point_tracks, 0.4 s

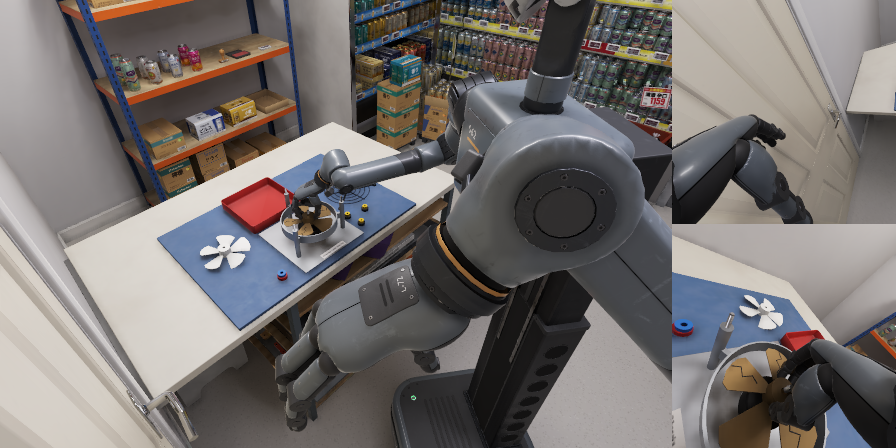R -92 -31 1338, 6 76 64, -97 -10 21, 32, tips 16 23 123, 26 72 124, 6 71 124, -13 41 64. L 24 129 357, 5 76 65, 99 -12 6, 96, tips 17 13 122, 29 -106 123, 6 -107 125, -18 -107 121. Base. Camera 946, -5 -76 -65
0: (303.4, 183.8, 1.261)
1: (314.9, 214.5, 1.332)
2: (299.8, 213.0, 1.343)
3: (0.016, 0.023, 0.123)
4: (0.026, 0.072, 0.124)
5: (0.006, 0.071, 0.124)
6: (-0.013, 0.041, 0.064)
10: (360.9, 277.8, 0.279)
11: (426.3, 359.6, 0.361)
12: (296.9, 378.3, 0.354)
13: (0.017, 0.013, 0.122)
14: (0.029, -0.106, 0.123)
15: (0.006, -0.107, 0.125)
16: (-0.018, -0.107, 0.121)
base: (0.000, 0.000, 0.000)

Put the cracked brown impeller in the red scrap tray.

0: (302.7, 179.0, 1.249)
1: (312.3, 210.1, 1.322)
2: (301.4, 209.0, 1.330)
3: (0.017, 0.036, 0.121)
4: (0.026, 0.067, 0.124)
5: (0.006, 0.066, 0.123)
6: (-0.013, 0.041, 0.060)
10: (359.9, 277.8, 0.280)
11: (425.6, 359.6, 0.361)
12: (296.2, 378.3, 0.354)
